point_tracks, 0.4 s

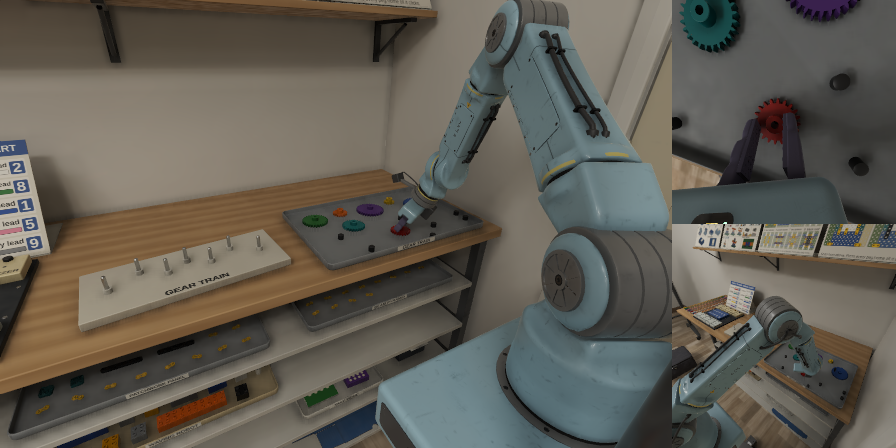R 186 -4 952, -42 66 63, 54 -38 75, 27. Camera 455, 1 -89 -45
0: (427.9, 190.5, 0.877)
1: (399.0, 224.8, 0.935)
2: (405.7, 218.4, 0.970)

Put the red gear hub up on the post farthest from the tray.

0: (428.0, 190.4, 0.877)
1: (401.0, 222.8, 0.945)
2: (403.8, 220.1, 0.960)
